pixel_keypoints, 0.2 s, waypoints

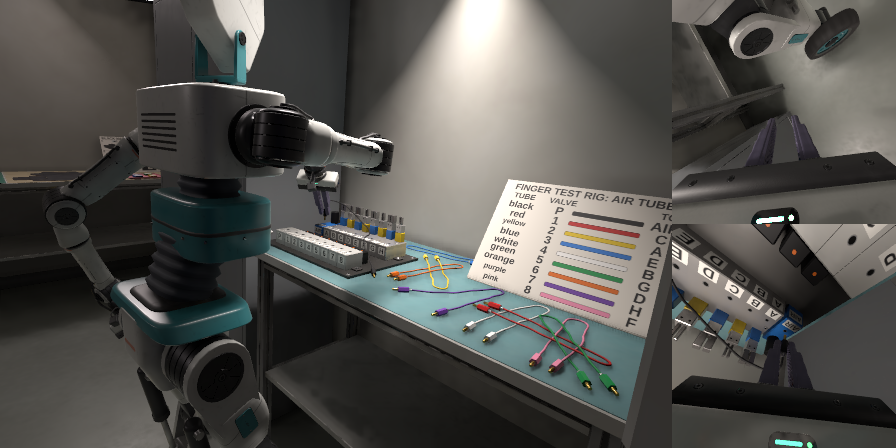R -39 -48 1380, 13 65 75, -96 -11 25, 12. L -555 403 1268, 44 81 39, -83 53 -18, 30. Base. Camera 1207, 5 -98 -21

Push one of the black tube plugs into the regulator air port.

R482447502491484505485482502 L304646500 B500500500
